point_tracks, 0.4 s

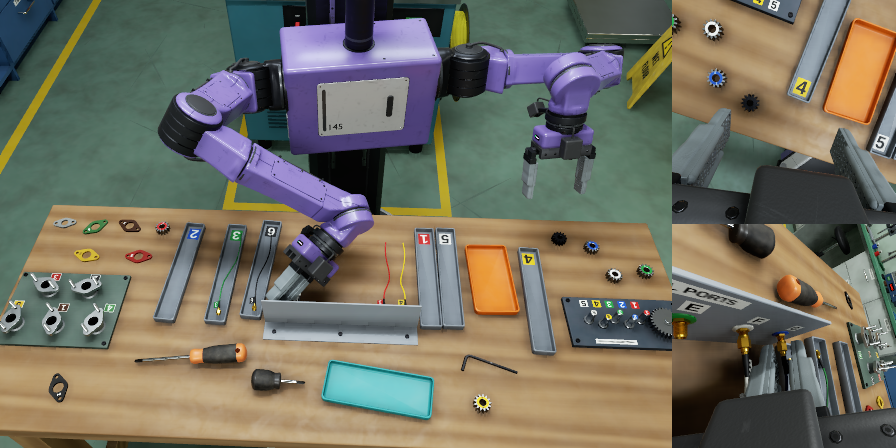R -110 141 1055, -66 75 -5, -56 -54 -63, 14. L 421 -69 1076, 5 87 49, -99 9 -7, 94. Base. Camera 950, 0 -63 -78
0: (318.9, 250.1, 1.061)
1: (282.5, 301.9, 1.066)
2: (271.1, 293.6, 1.044)
10: (562.6, 127.8, 1.017)
11: (524.5, 189.8, 1.072)
12: (581.5, 184.5, 1.080)
base: (0.000, 0.000, 0.000)

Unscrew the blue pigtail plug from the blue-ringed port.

0: (282.8, 236.3, 1.030)
1: (286.4, 298.8, 1.054)
2: (268.1, 297.2, 1.052)
10: (562.8, 127.7, 1.017)
11: (524.6, 189.7, 1.072)
12: (581.7, 184.4, 1.080)
base: (0.000, 0.000, 0.001)
